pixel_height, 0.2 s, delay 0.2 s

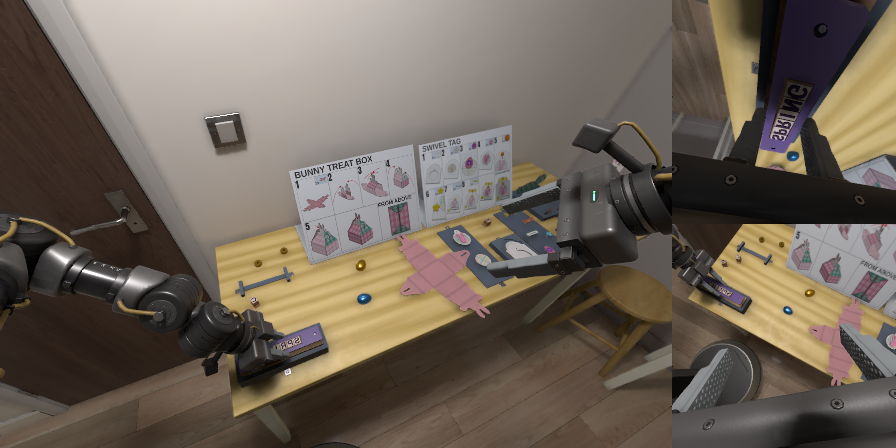R 240 279 259, -47 79 40, 48 -15 86, 110. L -131 656 253, 48 86 19, -37 0 93, 37. Base. Camera 724, 0 70 71, 100 0 0

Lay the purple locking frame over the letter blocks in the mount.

R506234445 L280346055500500500497 B500500500
